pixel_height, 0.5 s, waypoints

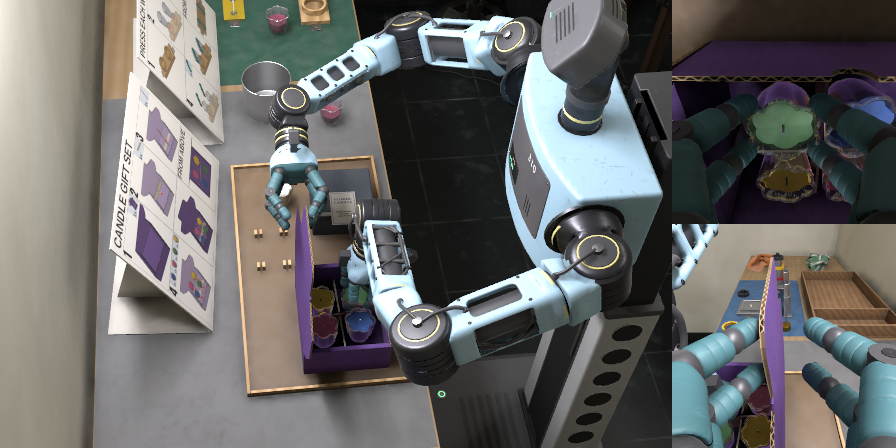R -30 1402 1119, 10 20 -98, -99 -2 -10, 26, tips 18 -21 131, 19 21 131, -19 21 131, -19 -21 131. L 77 1598 1098, -12 99 -1, 10 0 -99, 33, tips 19 24 131, 19 -25 131, -19 -27 131, -19 25 131. Base. Camera 1663, 2 79 62, 100 -2 0

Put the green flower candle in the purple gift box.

R297216260500500500499t500500500i500500500r500500500 L355293064500499500508t500504500i500496500m500498500r500504500 B500500500
